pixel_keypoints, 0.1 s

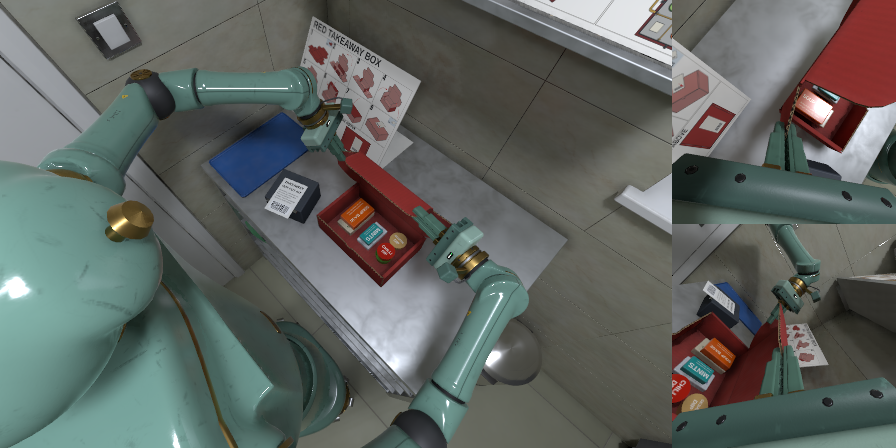R 171 -21 651, -59 -69 43, 23 -65 -72, 2. L 14 -177 802, 48 51 72, -39 85 -34, 2. Base. Camera 1670, -4 -46 -89

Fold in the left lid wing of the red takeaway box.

R620554525577494517578488521 L478350495503402500504396497 B500500500
